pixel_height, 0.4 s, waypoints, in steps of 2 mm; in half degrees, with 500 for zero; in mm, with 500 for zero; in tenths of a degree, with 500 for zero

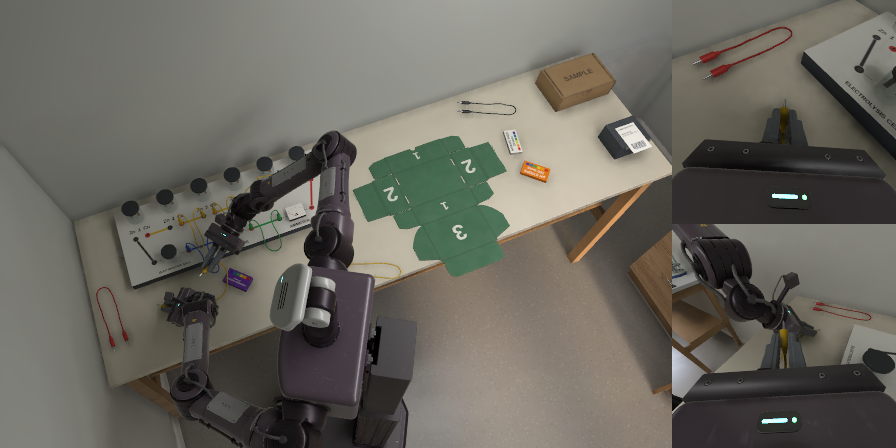R -387 1597 673, -52 34 -79, -84 0 55, 11. L -534 1726 590, -73 64 23, 29 0 96, 11. Base. Camera 2612, 0 89 45, 100 0 0

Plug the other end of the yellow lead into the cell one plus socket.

R204267508493513481489 L158301476513488494489 B500500500
